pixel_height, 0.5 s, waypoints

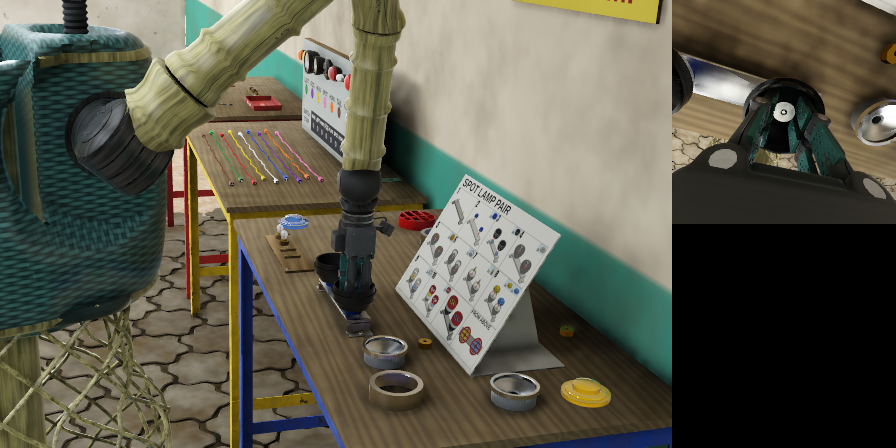R 57 678 1645, -1 100 1, 27 1 -96, 25. Base. Camera 751, 1 31 95, 100 -3 0

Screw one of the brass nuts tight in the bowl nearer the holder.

R353291073500500500515 B500500500
